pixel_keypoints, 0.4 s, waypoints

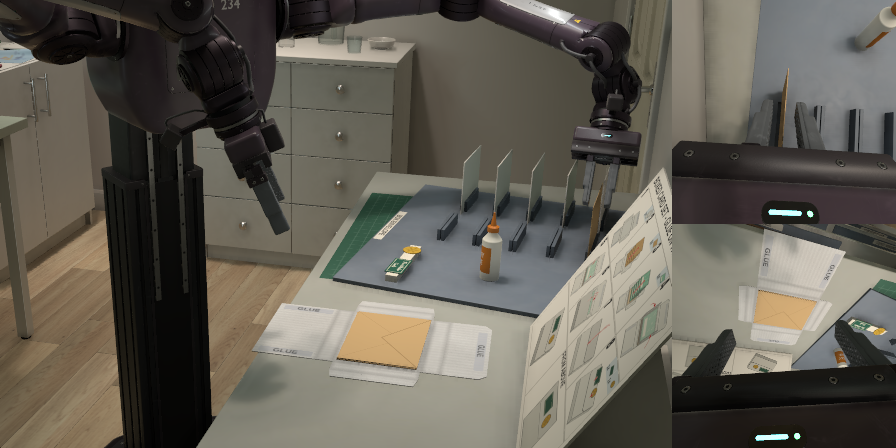R -79 -22 1169, 37 85 37, -11 -35 93, 110. L 447 -43 1489, -22 95 -20, -93 -14 34, 24. Base. Camera 600, 2 -93 -36

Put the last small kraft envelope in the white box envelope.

R404356500 L769364500752459497764463503
